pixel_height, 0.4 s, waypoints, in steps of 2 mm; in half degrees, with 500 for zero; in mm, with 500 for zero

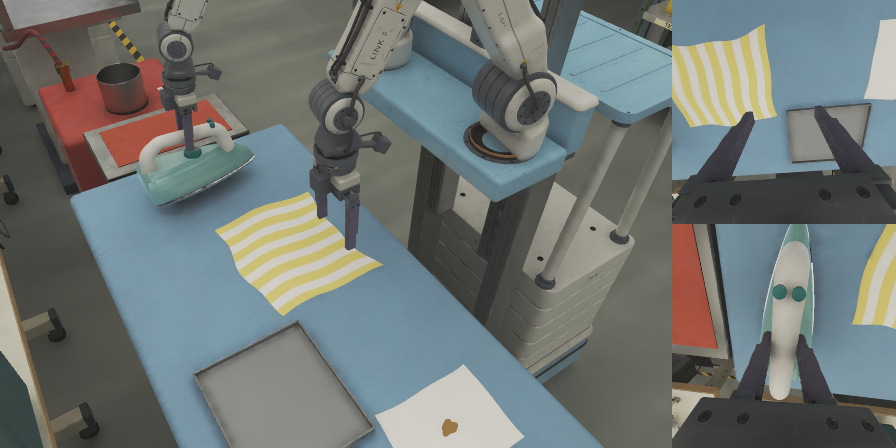R -338 754 1041, -10 100 2, 53 7 -85, 29. L 3 682 690, 0 100 0, 54 0 -84, 80. Camera 1745, 0 70 71, 100 0 0

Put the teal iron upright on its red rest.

R159101504500500500471 L335225532
